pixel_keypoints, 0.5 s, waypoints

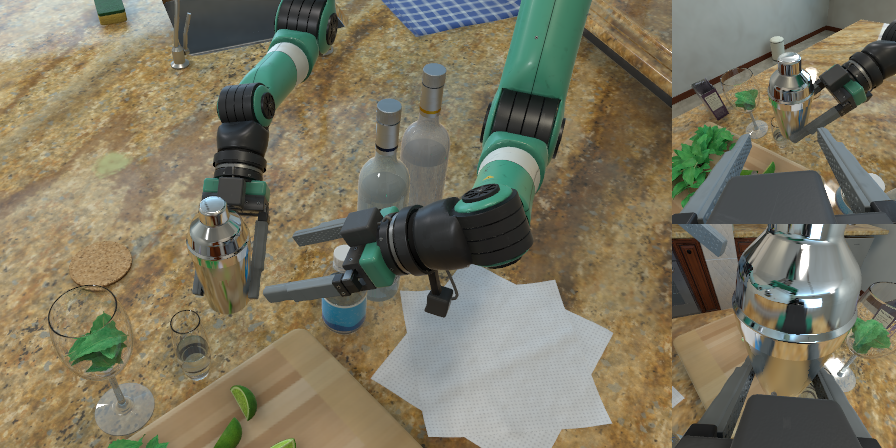R -139 80 866, -7 97 -22, -100 -6 7, 59. L -51 45 769, -80 18 57, 33 -67 66, 77. Base. Camera 845, 0 -70 -71

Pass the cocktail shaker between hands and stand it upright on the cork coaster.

R349420580351548580305536587 L546533496472514497440606497 B500500500
